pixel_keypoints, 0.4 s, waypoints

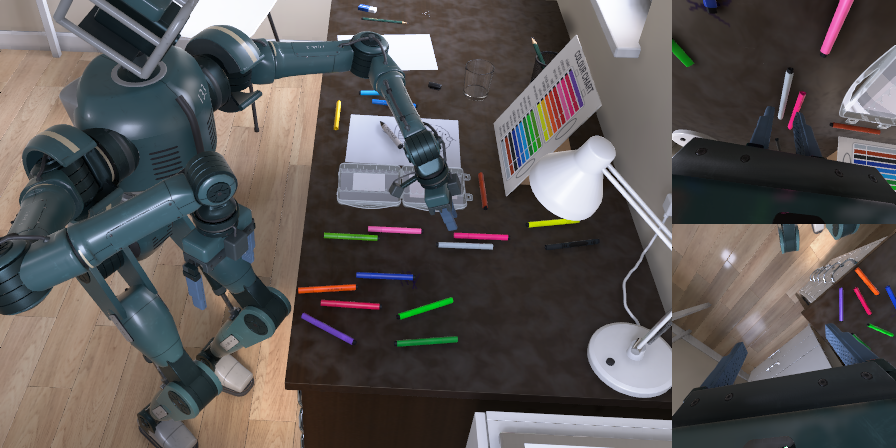R -179 86 1163, -2 72 69, 55 -57 61, 110. L 254 -11 1592, 38 69 62, 11 -70 71, 27. Base. Camera 1937, 1 -72 -70

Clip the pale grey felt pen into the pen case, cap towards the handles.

R381498500 L605455512622499511624522511
